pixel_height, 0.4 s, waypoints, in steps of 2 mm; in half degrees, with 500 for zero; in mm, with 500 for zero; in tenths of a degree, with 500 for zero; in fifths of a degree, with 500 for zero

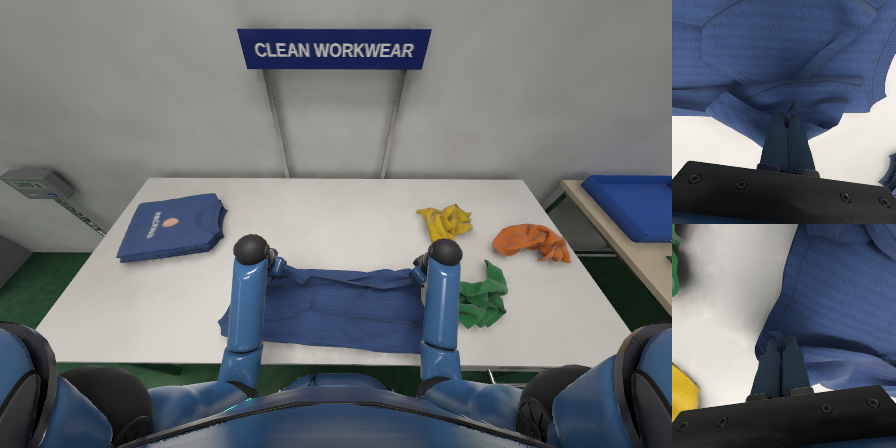R 273 734 334, 0 99 11, -87 5 -49, 6. L -194 684 339, 0 97 23, -98 -4 21, 4. Base. Head 0 52. Camera 1621, 0 79 62, 100 0 0

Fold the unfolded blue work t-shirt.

R417273448502500500501 L275253482509500500496 B500500500
